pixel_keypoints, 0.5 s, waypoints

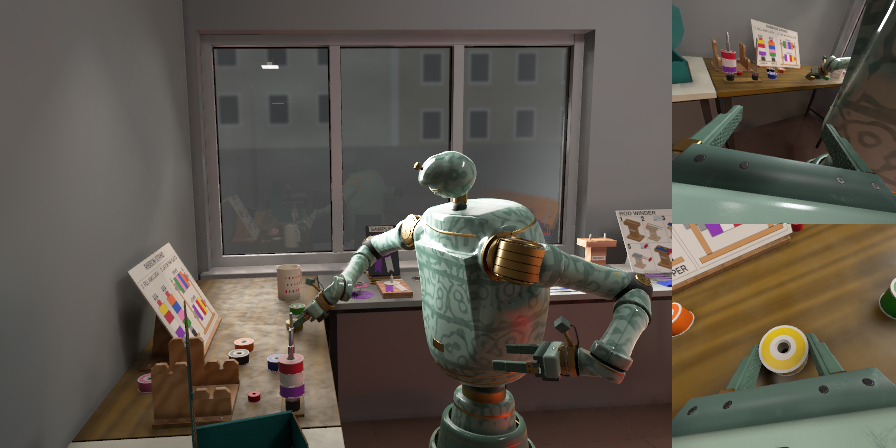R -141 342 1756, -76 61 23, 18 -14 97, 62. L 388 304 1176, -84 9 54, 53 -9 84, 110. Base. Camera 1419, -2 -99 -14

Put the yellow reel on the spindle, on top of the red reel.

R484607493455643495460633490 L723700500 B500500500
